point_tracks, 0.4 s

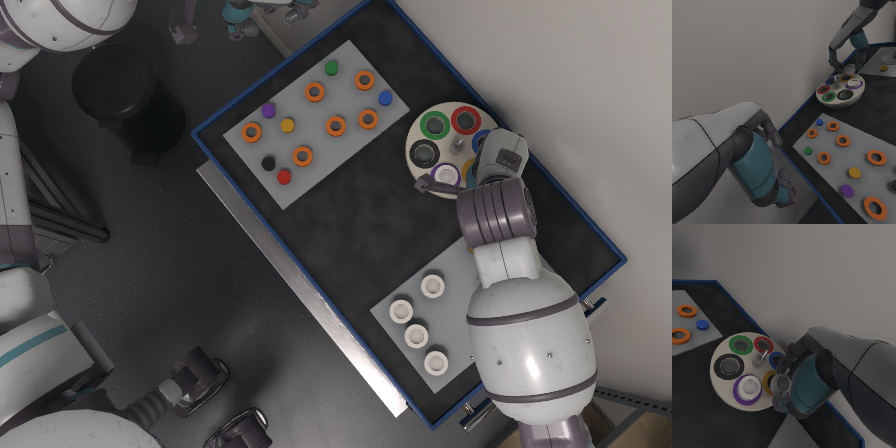R 242 -82 977, 0 18 98, 50 -85 15, 31, tips 21 31 153, 34 83 155, 9 82 154. L -99 -309 912, 1 16 99, -95 32 -4, 24, tips 24 -27 133, 25 -89 135, 8 -54 93. Base. Camera 1042, 0 -17 -99
0: (500.3, 152.7, 0.859)
1: (473.0, 186.8, 0.973)
2: (487.3, 161.1, 0.981)
3: (0.021, 0.031, 0.153)
4: (0.034, 0.083, 0.155)
5: (0.009, 0.082, 0.154)
10: (260.7, -19.8, 0.794)
11: (257.9, 28.5, 0.911)
12: (284.5, 19.8, 0.913)
13: (0.024, -0.027, 0.133)
14: (0.025, -0.089, 0.135)
15: (0.008, -0.054, 0.093)
base: (0.000, 0.000, 0.000)

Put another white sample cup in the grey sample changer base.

0: (500.7, 144.5, 0.868)
1: (475.8, 174.9, 0.984)
2: (485.8, 156.7, 0.989)
3: (0.022, 0.043, 0.151)
4: (0.033, 0.077, 0.154)
5: (0.009, 0.077, 0.152)
10: (260.6, -19.6, 0.793)
11: (257.9, 28.7, 0.911)
12: (284.5, 20.1, 0.913)
14: (0.025, -0.089, 0.136)
15: (0.009, -0.054, 0.093)
